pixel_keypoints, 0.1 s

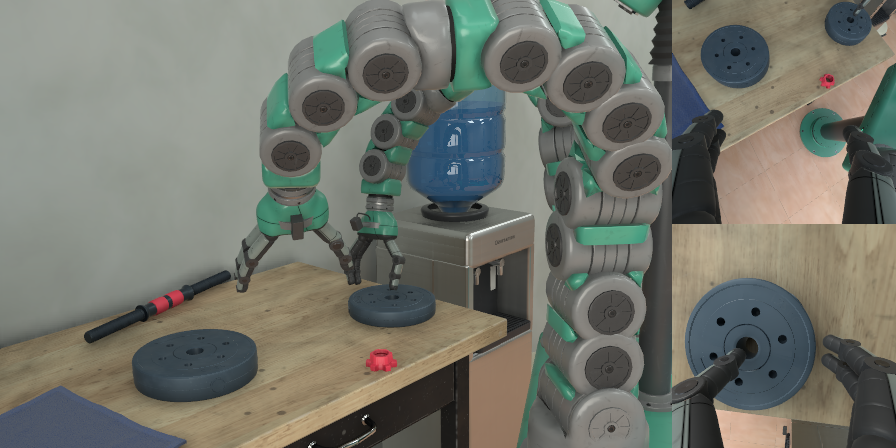R 80 119 1594, -8 100 0, -77 -6 64, 85, tips 0 -52 145, 12 50 147, -12 50 147. L -58 63 1040, -2 71 71, 98 -14 17, 126, tips 0 75 145, 12 -74 147, -12 -74 147. Camera 553, -4 -97 -23

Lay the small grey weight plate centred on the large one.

R541497500556585499515577502t500500500i500500500m500500500
